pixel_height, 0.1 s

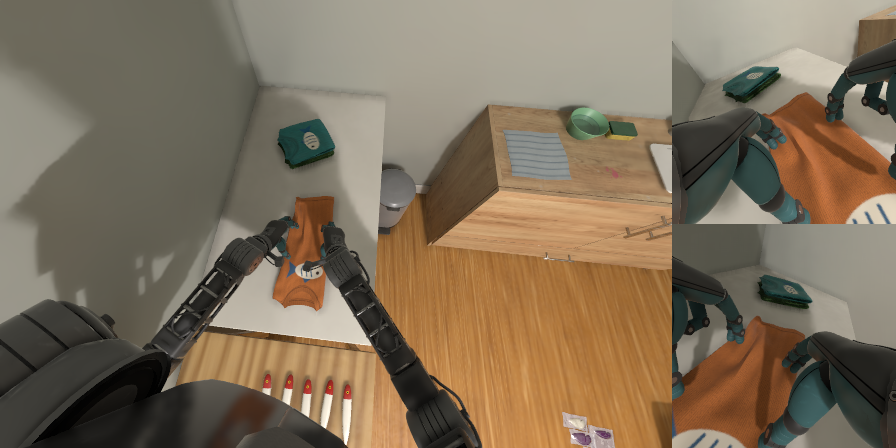R -39 789 230, -25 97 4, 8 -2 100, 88, tips 15 -5 125, 23 98 125, 6 98 126, -10 40 66. L -146 789 245, 26 96 -2, -14 2 -99, 88, tips 15 5 124, 24 -98 125, 6 -98 125, -10 -40 66. Base. Camera 834, 0 93 36, 100 0 0

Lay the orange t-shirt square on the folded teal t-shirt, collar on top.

R323244038500500500501t500500500m500500500r500500501 L290240038500500500499t500500501i500499500m500500500r500500500 B500500500
